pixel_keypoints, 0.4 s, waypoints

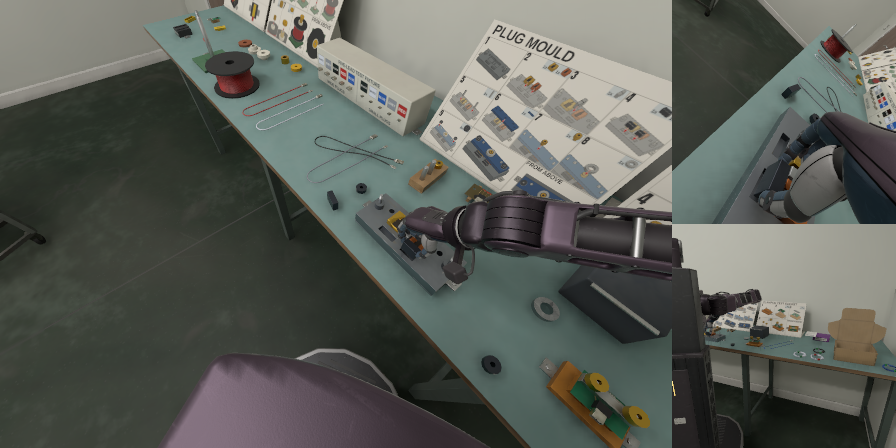R 146 43 495, 0 55 83, -62 -65 43, 18, tips 13 18 105, 12 59 105, 5 37 53, -8 35 47, -18 35 43. Base. Camera 499, 0 -55 -83

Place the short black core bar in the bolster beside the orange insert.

R592481504578540513570528499t501518495i503483495m500500501r500500500l500499501 B500500500
